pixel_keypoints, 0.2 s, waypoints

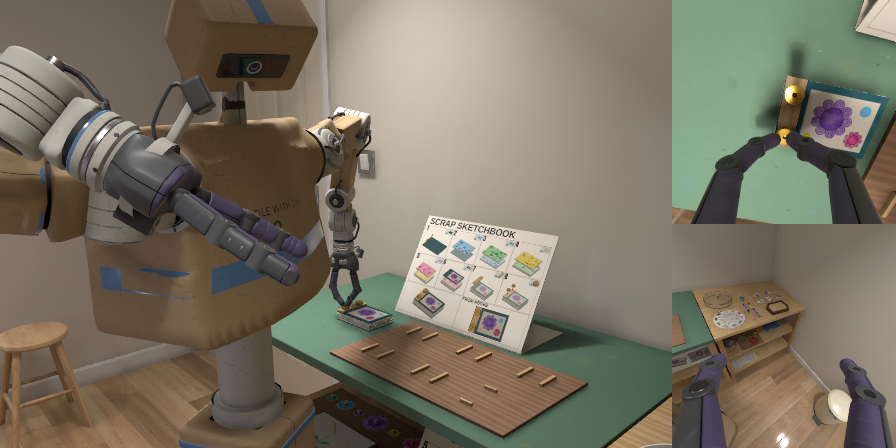R -39 25 461, 86 50 4, 1 7 -100, 126, tips 0 -74 146, 0 74 147. L 26 219 1648, 3 98 21, 81 9 -58, 5, tips 0 10 145, 0 -11 146. Base. Camera 597, -3 -98 -20

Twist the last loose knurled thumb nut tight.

R319433500456532500443566500 L508555500510616500508614500t500481490i500530483 B500500500
